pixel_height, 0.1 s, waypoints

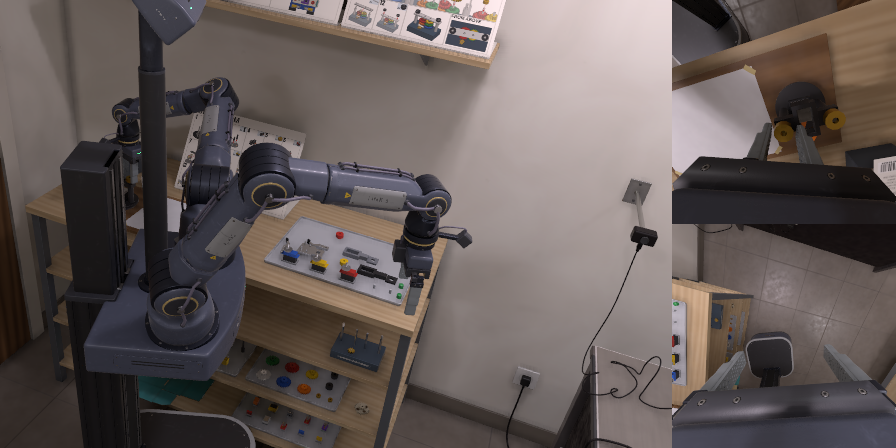R 247 776 1032, 0 100 0, 1 0 -100, 110. L -538 1012 1798, 0 100 -1, -76 0 65, 33. Base. Camera 1136, 7 52 85, 99 -13 0

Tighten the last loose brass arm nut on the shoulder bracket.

R406289360500500500500 L129176123500404501500 B500500499
